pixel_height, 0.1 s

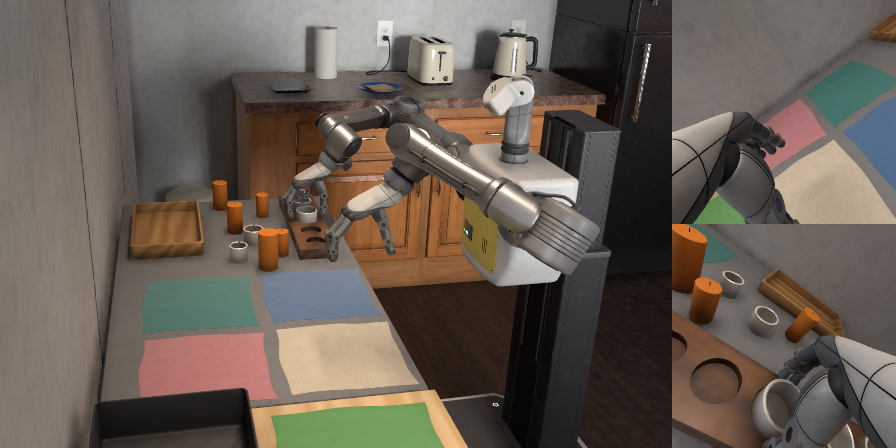R -64 801 2053, 0 100 0, -99 0 -12, 73, tips 11 6 134, 26 95 136, 7 95 135, -11 44 71. L 66 630 1415, 0 100 0, 98 0 22, 104, tips 9 10 133, 25 -112 135, 7 -113 135, -11 -113 131. Base. Camera 853, 1 38 93, 100 -3 0

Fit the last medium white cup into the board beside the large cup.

R306210055500500500501t500500500i500500500m500501500r500500500 L360248223 B500500500
